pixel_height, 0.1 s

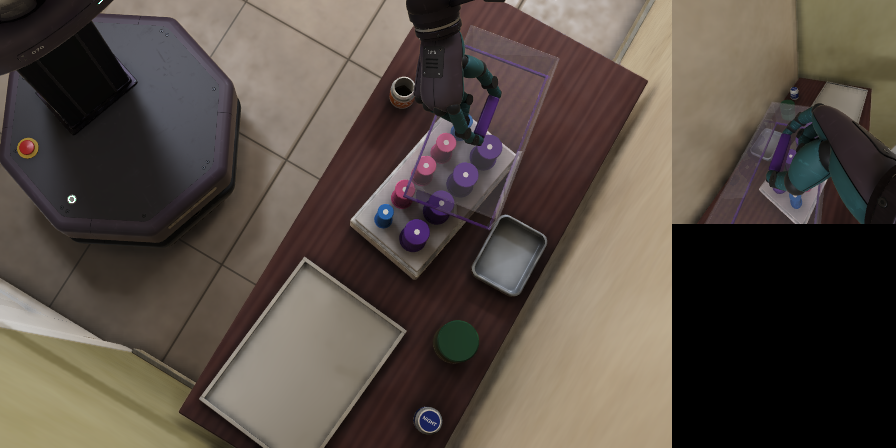R 205 1220 364, 62 74 -25, -37 0 -93, 35, tips 15 13 124, 15 82 125, 6 45 63, -10 42 56, -22 41 51. Base. Camera 1463, 0 98 17, 100 0 0

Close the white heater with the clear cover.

R469131238500523500485t504532492i504468492m500500500r500500500l500500500 B500500500
